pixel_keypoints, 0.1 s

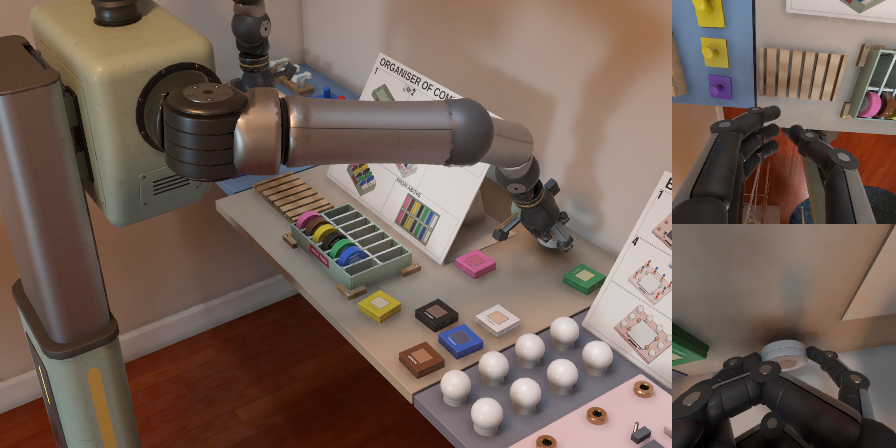R 416 23 1746, 42 49 76, -56 -52 65, 48, tips 0 -33 138, 23 -44 48, 0 33 148, -23 -45 45. L -157 -190 1860, 3 84 55, 54 45 -72, 10, tips 0 15 145, 23 -13 147, 0 -13 147, -23 -13 146. Base. Camera 1020, -3 -84 -55

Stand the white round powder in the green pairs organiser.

R694455489715519493698494487t500505499i500501500m500489498r500500499 L420284500427366501422360499t500499500i500500500m500500500r500500500 B500500500
